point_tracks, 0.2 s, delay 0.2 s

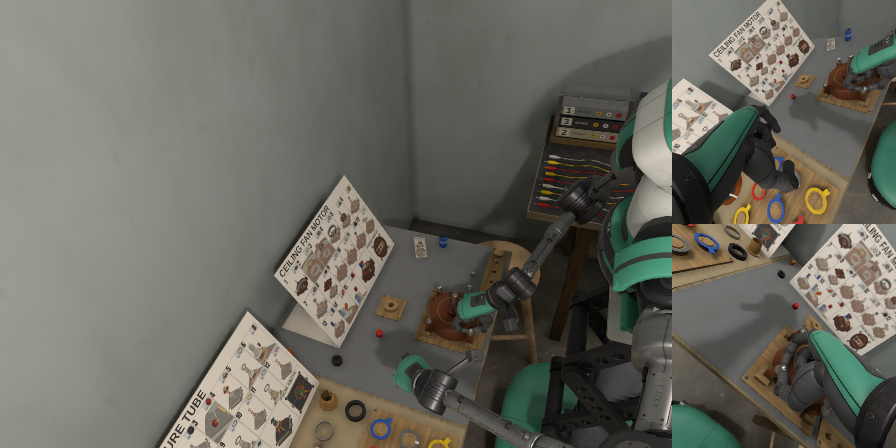R 357 284 1332, 15 71 69, -96 -5 26, 1, tips 18 35 106, 21 59 108, 6 43 65, -9 41 58, -21 40 53. L 196 354 1107, 29 62 73, 52 54 -66, 31, tips 16 -15 107, 16 -78 108, 6 -44 75, -10 -40 66, -22 -39 59. Base. Camera 1235, -13 -71 -70
0: (471.2, 302.8, 1.250)
1: (473.4, 330.4, 1.330)
2: (465.3, 329.6, 1.335)
3: (0.018, 0.035, 0.106)
4: (0.021, 0.059, 0.108)
5: (0.006, 0.043, 0.065)
6: (-0.009, 0.041, 0.058)
7: (-0.021, 0.040, 0.053)
10: (414.3, 360.6, 1.019)
11: (431.0, 392.2, 1.090)
12: (416.4, 374.8, 1.124)
13: (0.016, -0.015, 0.107)
14: (0.016, -0.078, 0.108)
15: (0.006, -0.044, 0.075)
16: (-0.010, -0.040, 0.066)
17: (-0.022, -0.039, 0.059)
base: (0.000, 0.000, 0.000)

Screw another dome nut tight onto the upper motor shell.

0: (471.4, 303.5, 1.249)
1: (473.2, 331.8, 1.327)
2: (465.7, 329.4, 1.336)
3: (0.019, 0.036, 0.105)
4: (0.021, 0.058, 0.108)
5: (0.006, 0.043, 0.064)
6: (-0.010, 0.041, 0.058)
7: (-0.021, 0.041, 0.052)
10: (414.1, 360.7, 1.020)
11: (430.9, 392.4, 1.091)
12: (416.2, 374.8, 1.125)
13: (0.016, -0.015, 0.108)
17: (-0.021, -0.039, 0.059)
